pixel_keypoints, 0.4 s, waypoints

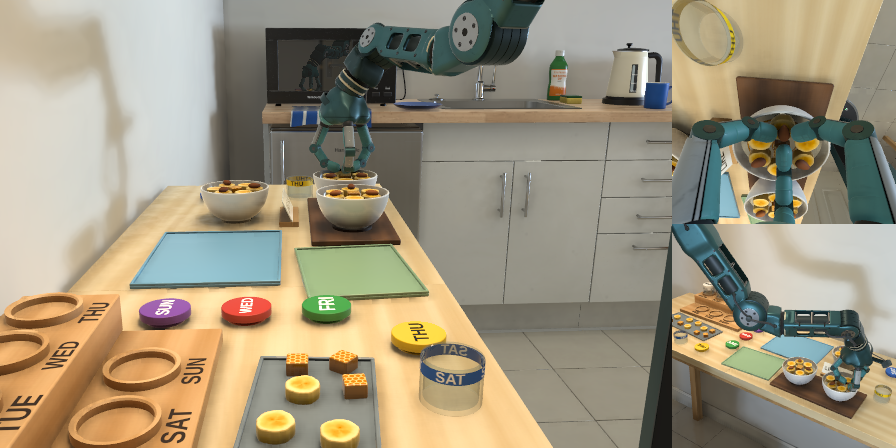R 17 -98 1198, 1 98 20, 93 7 -36, 18, tips 0 -18 137, 15 9 137, -15 9 137. Base. Camera 1109, 0 -96 -26

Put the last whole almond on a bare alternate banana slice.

R508287478497385480520385477t500498500i501501500m497501500 B500500500
